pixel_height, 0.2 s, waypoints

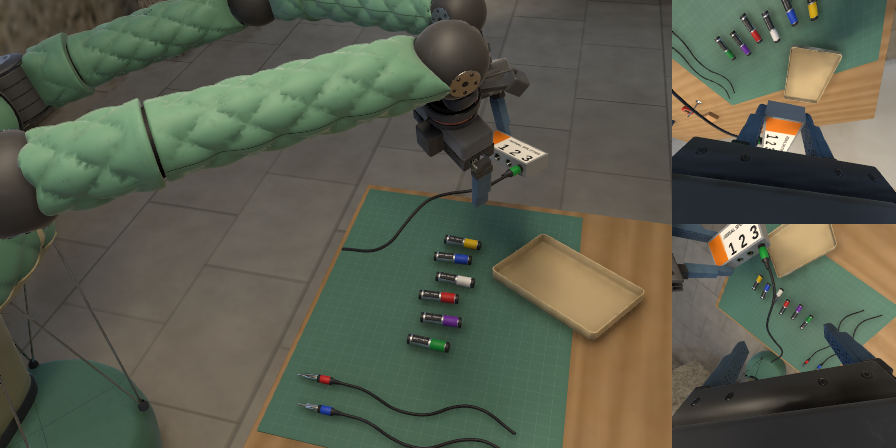R 127 568 825, 10 94 32, 49 24 -84, 106. L 214 642 1008, 25 89 -38, 83 0 55, 47. Camera 920, -4 62 78, 100 6 0

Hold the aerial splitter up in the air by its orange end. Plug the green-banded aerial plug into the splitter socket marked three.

R447182361500500500504 L524150263502490500490
